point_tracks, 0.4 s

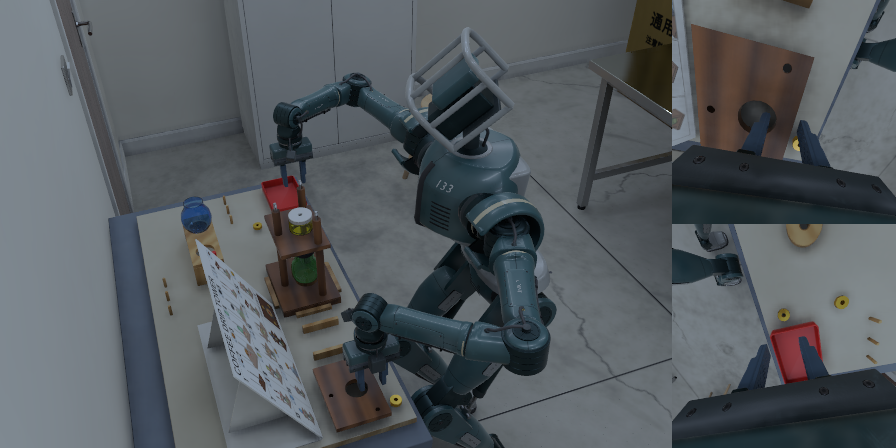R -119 -125 1975, 5 79 61, -95 23 -21, 41. L 78 341 1501, 5 79 61, 95 -23 22, 39. Base. Camera 1252, -5 -79 -61
0: (289.4, 142.8, 1.901)
1: (303.5, 176.8, 1.981)
2: (282.9, 181.3, 1.968)
10: (369.9, 342.1, 1.428)
11: (383.5, 376.3, 1.508)
12: (358.1, 384.0, 1.495)
base: (0.000, 0.000, 0.000)

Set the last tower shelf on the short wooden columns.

10: (369.9, 345.5, 1.435)
11: (383.4, 379.4, 1.515)
12: (358.1, 387.0, 1.502)
